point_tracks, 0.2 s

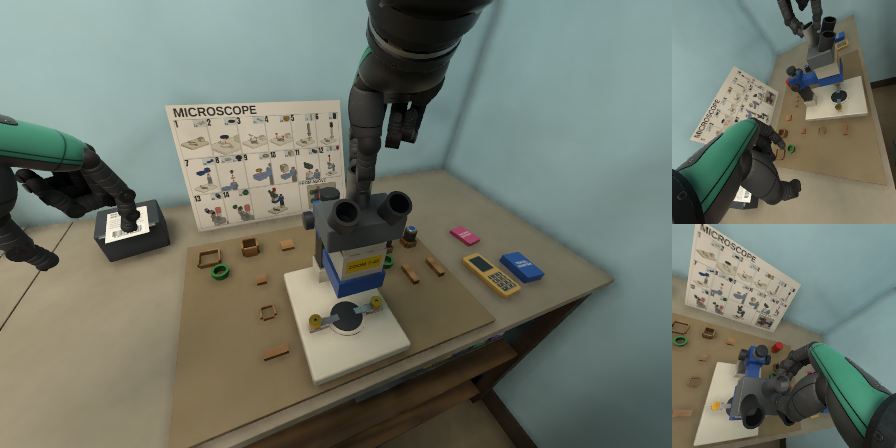R 31 -57 288, -6 78 62, 7 -61 79, 22, tips 15 28 124, 24 66 125, 7 64 125, -10 42 56, -22 41 51. L -248 13 256, -6 79 61, -56 47 -68, 34, tips 15 -13 124, 15 -80 126, 6 -44 74, -10 -40 66, -21 -39 59. Base. Head -14 26. Camera 440, 5 -79 -61
0: (380.3, 43.1, 0.214)
1: (362.2, 181.6, 0.271)
2: (361.8, 164.5, 0.304)
3: (0.015, 0.028, 0.124)
4: (0.024, 0.066, 0.125)
5: (0.007, 0.064, 0.125)
6: (-0.010, 0.042, 0.056)
7: (-0.022, 0.041, 0.051)
10: (-0.6, 109.2, 0.183)
11: (52.4, 251.1, 0.237)
12: (118.5, 223.4, 0.274)
13: (0.015, -0.013, 0.124)
14: (0.015, -0.080, 0.126)
15: (0.006, -0.044, 0.074)
16: (-0.010, -0.040, 0.066)
17: (-0.021, -0.039, 0.059)
base: (0.000, 0.000, 0.000)
head: (-0.250, 0.452)

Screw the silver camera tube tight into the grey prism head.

0: (377.6, 43.6, 0.213)
1: (354.8, 177.5, 0.279)
2: (365.6, 168.5, 0.297)
3: (0.018, 0.042, 0.120)
4: (0.023, 0.058, 0.123)
5: (0.006, 0.057, 0.122)
6: (-0.010, 0.043, 0.056)
7: (-0.021, 0.041, 0.051)
10: (-1.2, 109.6, 0.183)
11: (52.0, 251.4, 0.237)
12: (118.3, 223.6, 0.274)
14: (0.015, -0.081, 0.126)
head: (-0.249, 0.453)
